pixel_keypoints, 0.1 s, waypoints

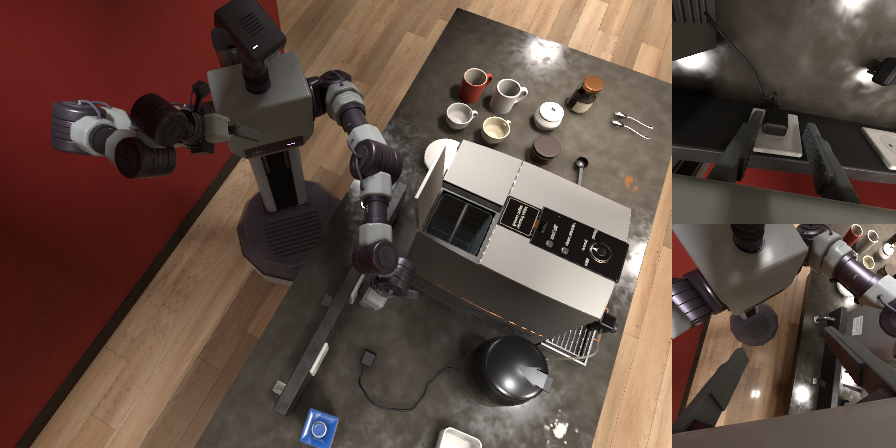R -232 -189 978, 33 -4 94, 94 -7 -34, 104. L 90 191 1197, -21 32 92, -51 77 -39, 52. Camera 1268, -1 -41 -91

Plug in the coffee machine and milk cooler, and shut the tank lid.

R362358499373378499420367500 L543603486521641476544617482
